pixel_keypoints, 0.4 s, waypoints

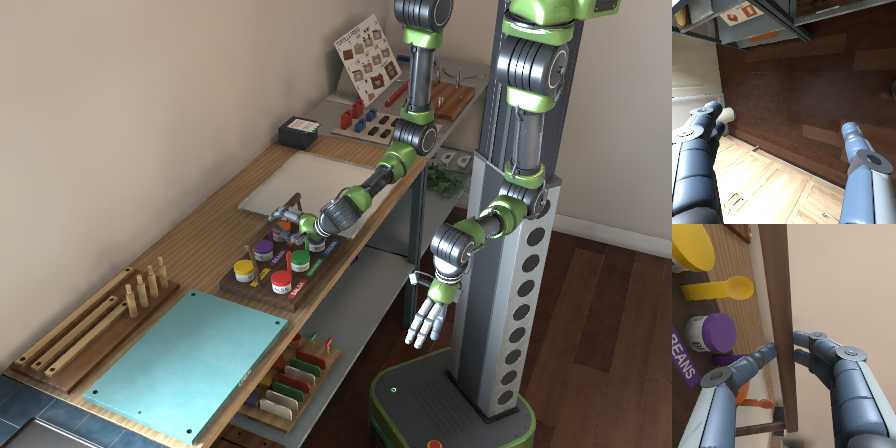R -172 -5 2051, -89 -16 42, -10 -84 -53, 13, tips 0 -15 144, 12 16 146, -12 16 147. L 203 256 1631, -35 93 11, 43 6 90, 126, tips 0 75 145, 12 -74 147, -12 -74 147. Base. Camera 1305, 0 -83 -56

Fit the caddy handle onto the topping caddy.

R484517501446504495446495498t500525488i500476488m500474488 L607594500597662500577671500 B500500500
